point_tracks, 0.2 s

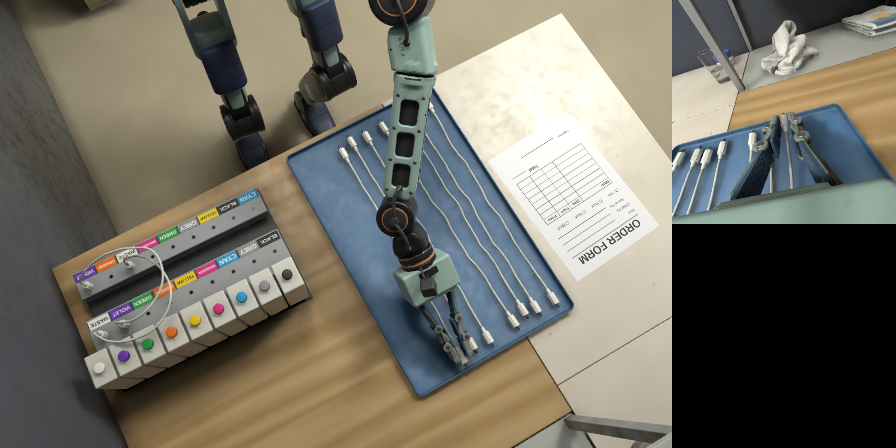R 223 227 1098, 42 87 24, -88 46 -12, 12. Base. Camera 1160, 0 -26 -96
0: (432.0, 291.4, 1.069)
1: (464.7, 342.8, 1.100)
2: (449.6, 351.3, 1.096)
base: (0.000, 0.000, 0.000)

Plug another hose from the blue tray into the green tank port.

0: (428.7, 276.5, 1.042)
1: (456.4, 332.7, 1.072)
2: (446.0, 337.3, 1.071)
